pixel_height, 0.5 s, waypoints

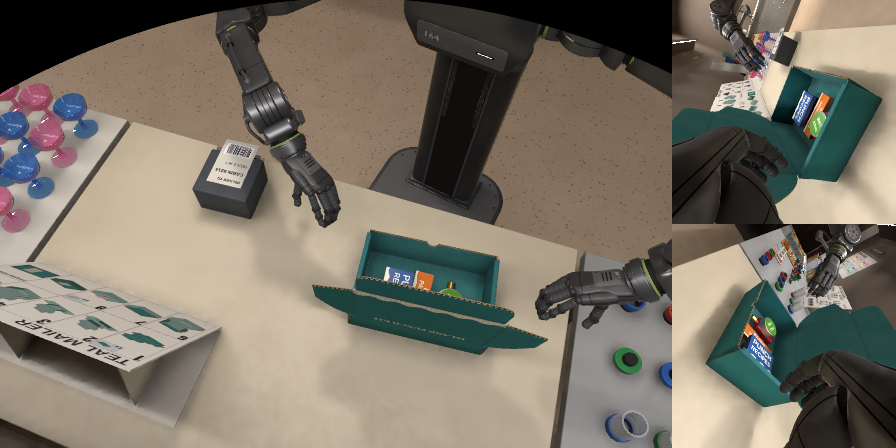R -54 795 476, -10 93 -36, 84 -11 -53, 61, tips 13 3 104, 18 76 105, 3 76 105, -11 77 102, -23 78 91. L 356 787 268, -24 90 -36, 93 10 -35, 62, tips 13 -3 104, 18 -77 105, 3 -77 105, -10 -77 102, -23 -78 91. Base. Camera 942, -2 87 49, 100 2 0

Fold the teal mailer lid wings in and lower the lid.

R320240155470465509499t500500500i500500500m500499500r500500500l500499500 L541322163465520516501t499500501r499500500l500501500 B500500500
